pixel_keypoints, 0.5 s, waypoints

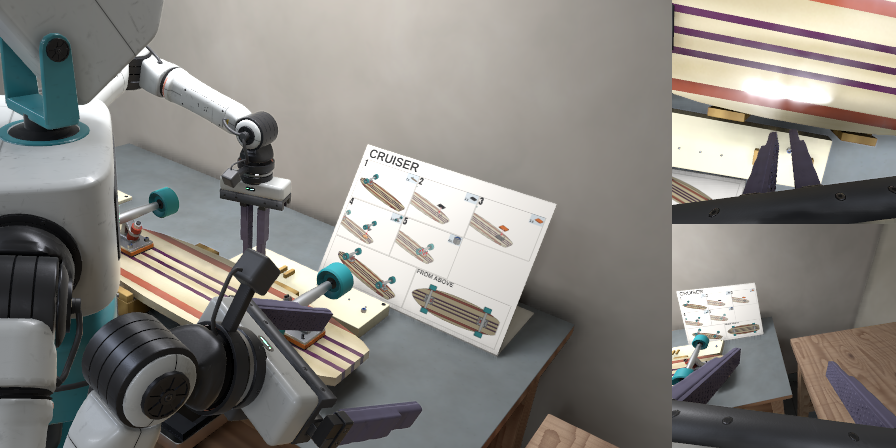R 23 138 661, 61 15 78, 60 55 -58, 128. L -164 60 1341, -7 89 45, -95 -20 24, 17. Base. Camera 748, 8 -89 -44

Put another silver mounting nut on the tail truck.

R441710500 L425471534415547531432551535 B500500500
